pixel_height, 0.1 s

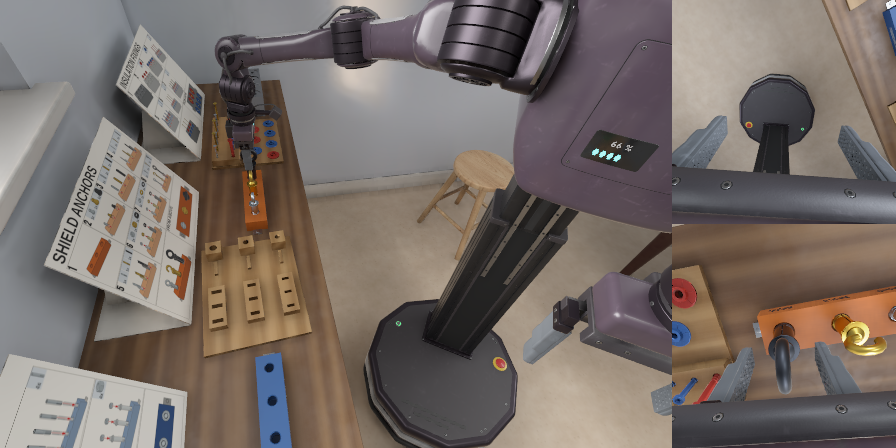R -214 626 797, 0 100 0, 12 0 -99, 59. L 275 345 120, 0 100 0, -92 0 39, 110. Base. Camera 730, 4 75 67, 100 -5 0

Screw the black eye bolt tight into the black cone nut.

R248157106500463500500 L596373385500500500500
